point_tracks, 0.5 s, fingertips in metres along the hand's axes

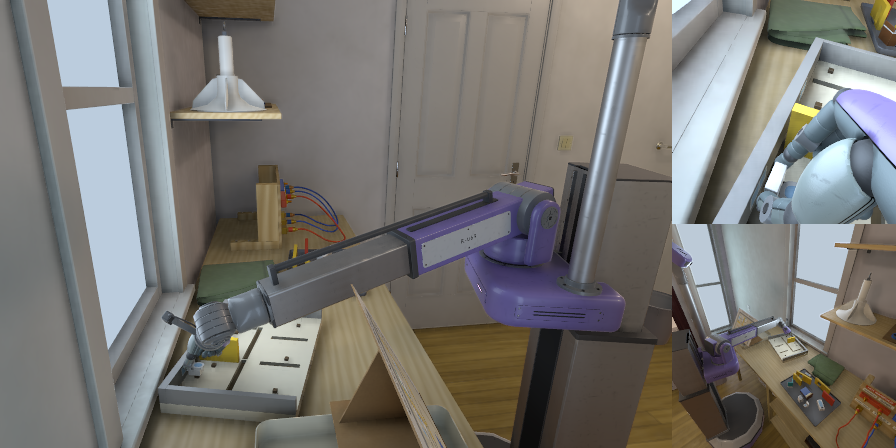R -333 311 968, -50 81 31, 10 -30 95, 6, tips 15 29 122, 15 65 123, 6 34 78, -8 30 71, -17 31 64. Base. Camera 1471, 1 -95 -30
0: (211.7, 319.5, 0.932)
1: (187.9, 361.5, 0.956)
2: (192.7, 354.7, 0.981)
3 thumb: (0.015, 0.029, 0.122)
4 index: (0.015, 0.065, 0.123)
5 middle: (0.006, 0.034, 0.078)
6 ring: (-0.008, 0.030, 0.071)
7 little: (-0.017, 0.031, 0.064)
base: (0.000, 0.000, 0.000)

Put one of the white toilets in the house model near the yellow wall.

0: (212.5, 321.8, 0.932)
1: (189.1, 362.5, 0.960)
2: (192.8, 357.1, 0.979)
3 thumb: (0.015, 0.033, 0.121)
4 index: (0.016, 0.061, 0.122)
5 middle: (0.006, 0.034, 0.079)
